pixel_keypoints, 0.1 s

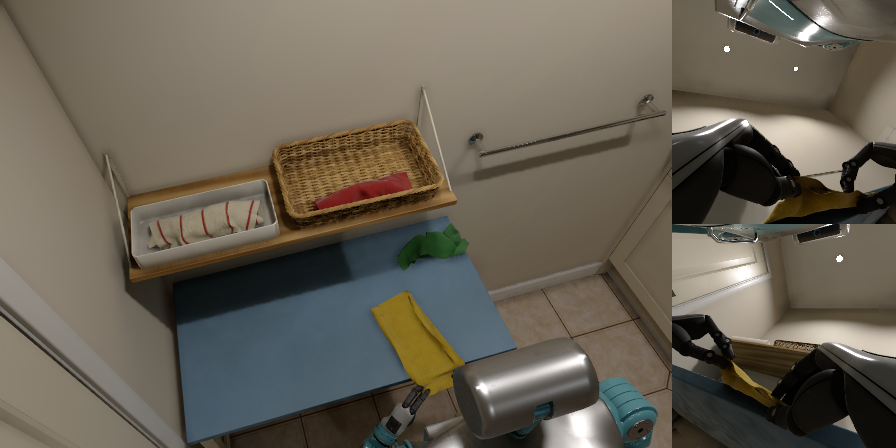R 341 432 1424, -88 -22 43, -19 -66 -72, 6, tips 15 37 124, 21 57 125, 5 58 125. L 238 457 1373, 67 -55 49, -2 65 76, 0, tips 15 -39 125, 22 -51 126, 3 -45 124. Base. Camera 1386, -3 -61 -79

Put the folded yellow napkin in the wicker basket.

R662750501619729499619725503t500501500i500501501m500500500 L559798500586752502587746498t505460477i495529484m502509495 B500500500
